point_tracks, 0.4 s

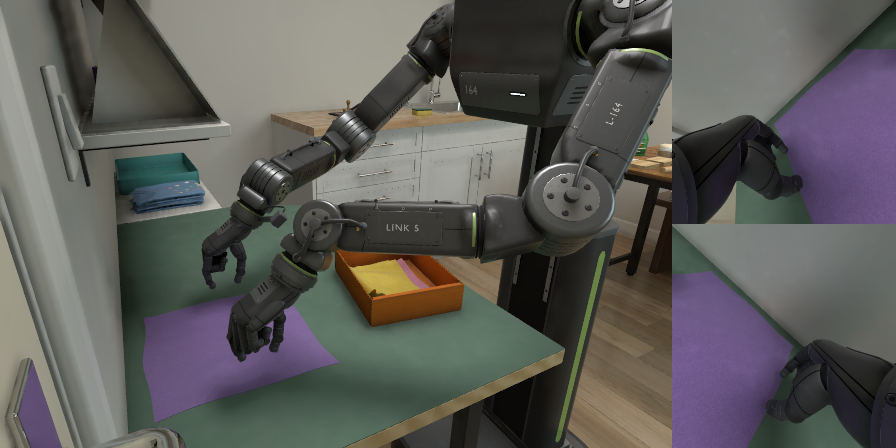R -207 105 790, -1 93 36, -90 15 -41, 21, tips 12 16 104, 13 62 106, 6 37 62, -8 33 55, -18 32 50. L -111 178 602, -1 93 36, 90 -15 41, 20, tips 13 -16 104, 13 -62 105, 5 -36 63, -8 -34 56, -18 -33 50. Base. Camera 435, -1 -93 -37
0: (218.1, 219.1, 0.747)
1: (234.9, 277.2, 0.798)
2: (212.9, 281.7, 0.782)
3: (0.012, 0.016, 0.104)
4: (0.013, 0.062, 0.106)
5: (0.006, 0.037, 0.062)
6: (-0.008, 0.033, 0.055)
7: (-0.018, 0.032, 0.050)
10: (251.7, 273.5, 0.559)
11: (270.3, 344.9, 0.610)
12: (242.8, 352.5, 0.594)
13: (0.013, -0.016, 0.104)
14: (0.013, -0.062, 0.105)
15: (0.005, -0.036, 0.063)
16: (-0.008, -0.034, 0.056)
17: (-0.018, -0.033, 0.050)
base: (0.000, 0.000, 0.000)

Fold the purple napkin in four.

0: (210.7, 237.5, 0.752)
1: (229.0, 293.5, 0.805)
2: (207.2, 298.6, 0.788)
6: (-0.008, 0.034, 0.055)
10: (243.3, 296.2, 0.564)
11: (263.9, 364.3, 0.617)
12: (236.7, 372.8, 0.601)
